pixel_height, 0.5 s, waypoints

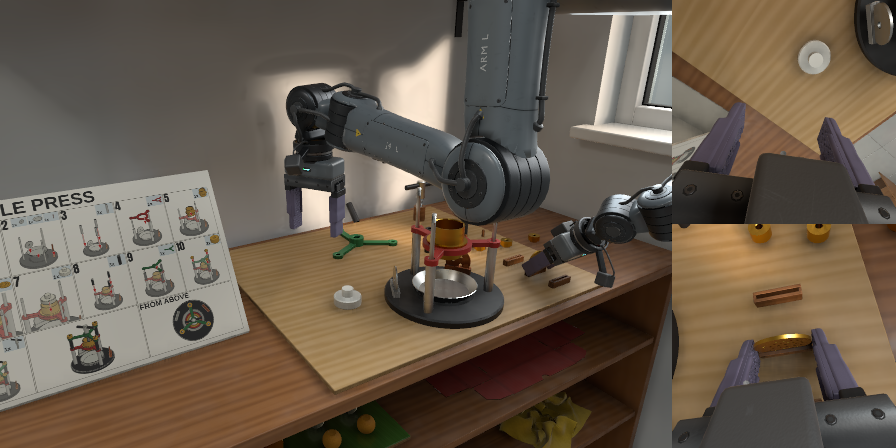R 430 472 985, -36 72 60, 86 0 51, 54. L -38 327 852, 0 100 0, 87 0 -49, 74. Base. Camera 505, 0 36 93, 100 1 0

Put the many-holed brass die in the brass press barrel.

R540253059495505506490 L315224178 B500500500
